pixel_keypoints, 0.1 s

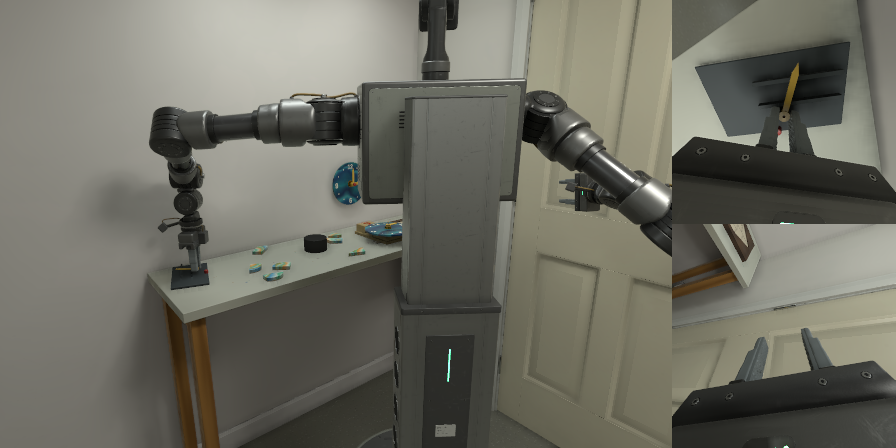R 713 -101 1336, -17 -9 98, -6 -99 -10, 48. L -442 133 1351, 2 97 26, 5 -26 96, 15. Base. Camera 504, -2 -96 -26

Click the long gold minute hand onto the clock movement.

R755451500 L356492495361545490359548500 B500500500
